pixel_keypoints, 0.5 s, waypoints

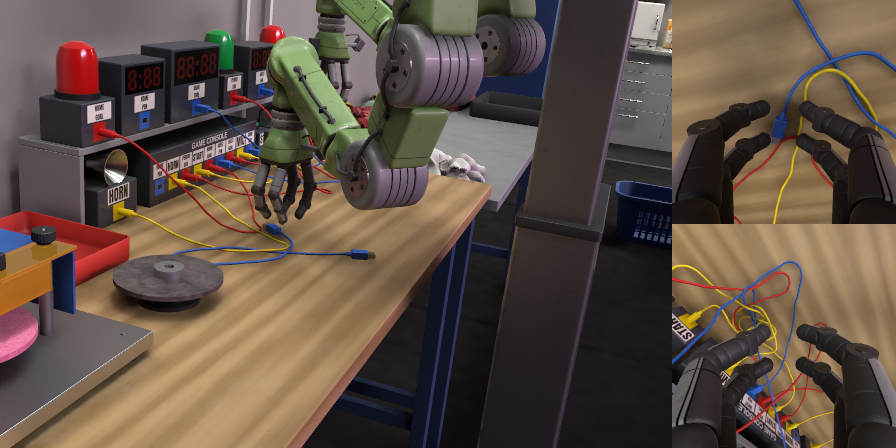R -23 -269 1660, -9 95 32, 62 30 -73, 24, tips 19 -20 147, 18 20 147, -18 19 146, -18 -20 146. L -92 -23 1324, -8 95 31, -60 21 -77, 27, tips 19 21 146, 18 -21 147, -18 -21 147, -18 21 146. Base. Camera 461, 9 -94 -32

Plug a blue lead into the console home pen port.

R493232500482313502496318499t500500500i500500500m500500500r500500500 L451382501438485504455480498t500501501i500499500m500499500r500501501 B500500500
